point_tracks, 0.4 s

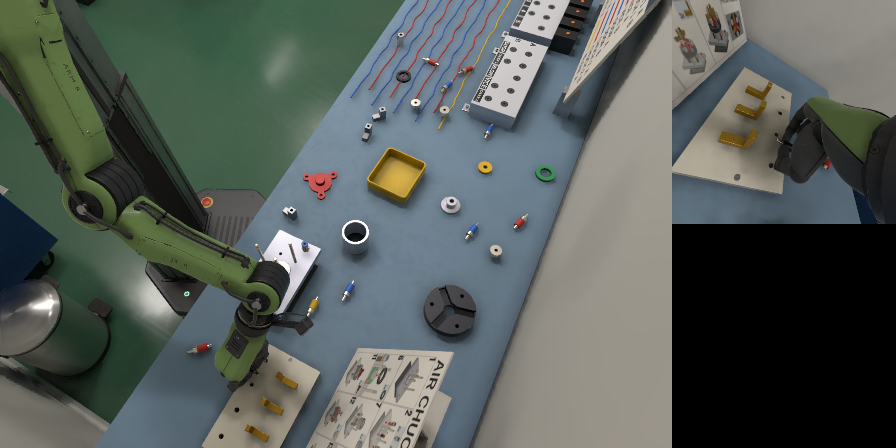R -157 274 897, 6 48 88, -64 69 -33, 1, tips 18 35 107, 19 57 108, 7 45 64, -10 42 58. Base. Camera 933, -5 -48 -88
0: (235.8, 354.3, 0.792)
1: (255.1, 364.9, 0.901)
2: (247.2, 373.8, 0.894)
3: (0.018, 0.035, 0.107)
4: (0.019, 0.057, 0.108)
5: (0.007, 0.045, 0.064)
6: (-0.010, 0.042, 0.058)
base: (0.000, 0.000, 0.000)

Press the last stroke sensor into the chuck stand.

0: (236.6, 354.7, 0.794)
1: (255.6, 365.5, 0.902)
2: (248.1, 373.9, 0.896)
3: (0.018, 0.038, 0.105)
4: (0.019, 0.053, 0.106)
